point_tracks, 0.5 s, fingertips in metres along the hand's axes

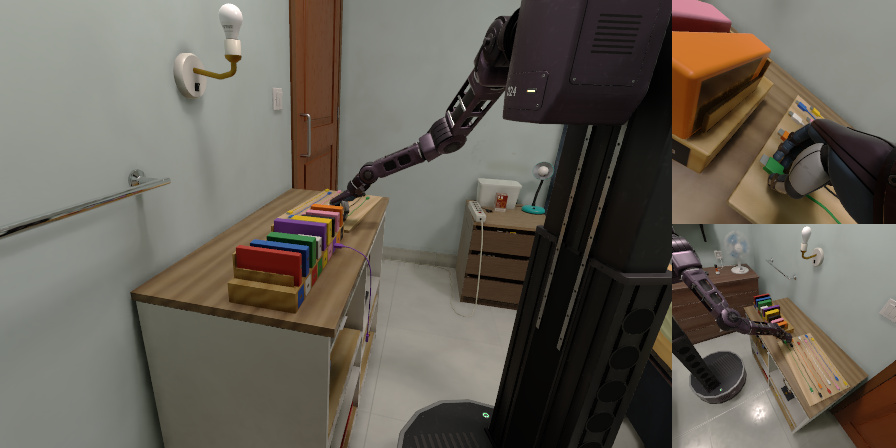R 7 -9 1212, -4 95 29, -94 -14 32, 14, tips 13 25 104, 20 52 105, 5 51 106, -9 34 55, -18 33 50. Base. Camera 1214, 3 -94 -34
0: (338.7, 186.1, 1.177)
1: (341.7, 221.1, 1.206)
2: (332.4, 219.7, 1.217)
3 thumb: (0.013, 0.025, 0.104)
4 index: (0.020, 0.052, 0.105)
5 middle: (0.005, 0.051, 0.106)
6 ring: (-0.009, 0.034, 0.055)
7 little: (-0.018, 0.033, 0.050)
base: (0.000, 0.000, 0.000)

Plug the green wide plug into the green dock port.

0: (339.0, 187.0, 1.177)
1: (340.3, 221.6, 1.208)
2: (334.8, 220.9, 1.215)
3 thumb: (0.014, 0.041, 0.100)
4 index: (0.019, 0.044, 0.103)
5 middle: (0.005, 0.044, 0.102)
6 ring: (-0.009, 0.034, 0.052)
7 little: (-0.017, 0.034, 0.047)
